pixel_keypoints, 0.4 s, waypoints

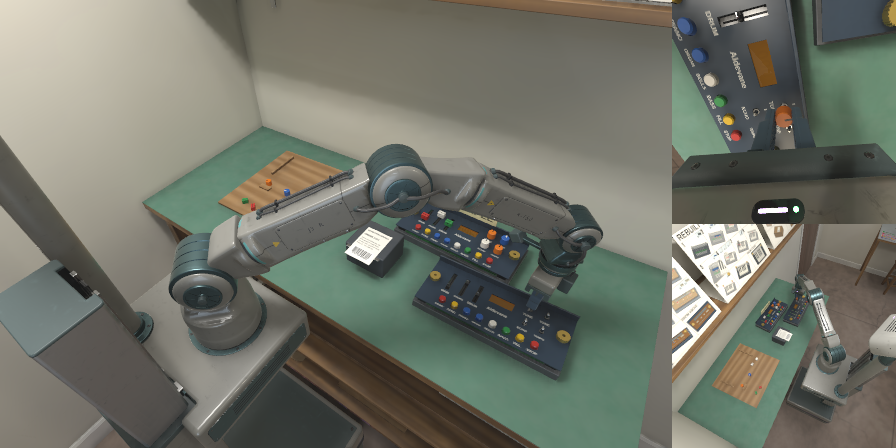R 444 169 848, 5 72 70, 68 -53 50, 19. Base. Camera 820, -6 -72 -69

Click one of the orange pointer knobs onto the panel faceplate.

R715561502694617508699608497 B500500500
